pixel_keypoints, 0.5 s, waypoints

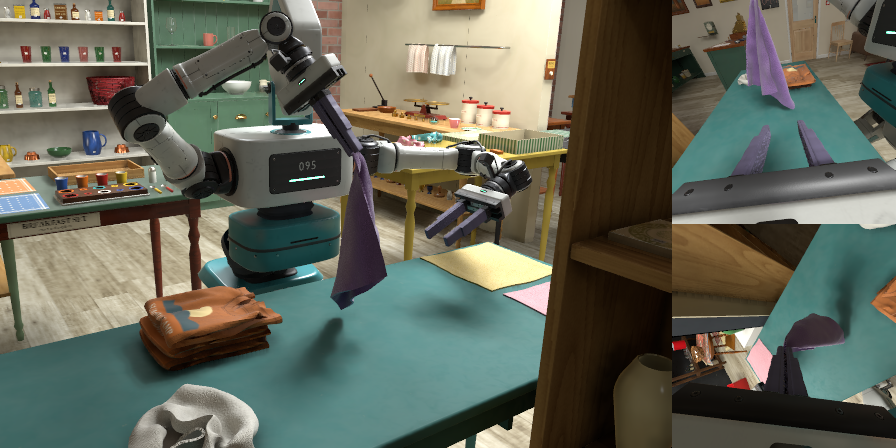R 32 -144 1167, 55 83 4, -72 46 52, 2. L 231 26 1380, -76 54 -36, -56 -25 79, 50. Base. Camera 1350, 2 -96 -29

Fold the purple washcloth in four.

R481305500519381501512389499 L638473500 B500500500
